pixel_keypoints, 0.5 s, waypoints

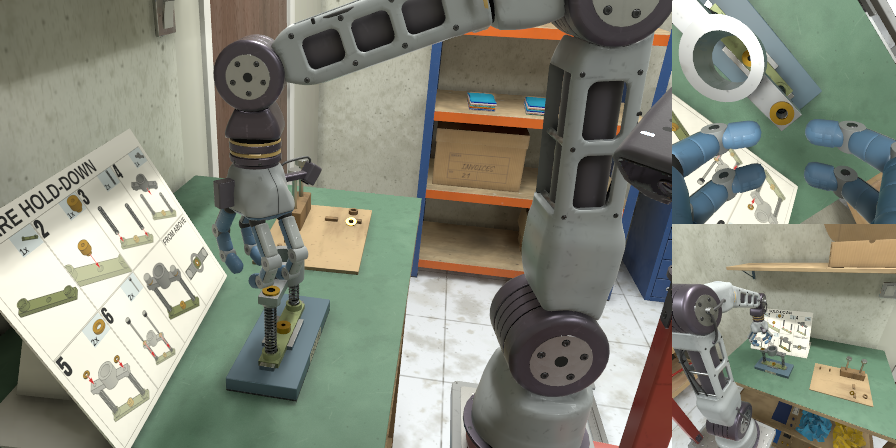R -97 65 738, -3 92 38, 63 31 -71, 30, tips 18 -23 131, 18 23 131, -18 23 131, -18 -23 131. Base. Camera 533, 3 -91 -42

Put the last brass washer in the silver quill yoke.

R476379636456480641459507634t500499500i500501500m500501500r500498500 B500500500
